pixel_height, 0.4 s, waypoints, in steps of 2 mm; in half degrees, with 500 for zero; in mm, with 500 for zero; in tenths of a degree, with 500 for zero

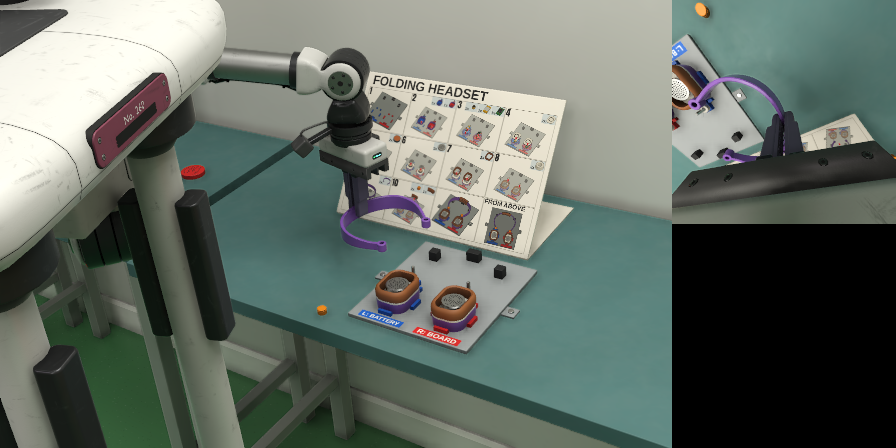R -40 724 1323, 0 100 0, -66 0 75, 4. Base. Camera 1546, -5 49 87, 99 10 0

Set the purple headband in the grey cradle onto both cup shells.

R399209412500558499496 B500500500
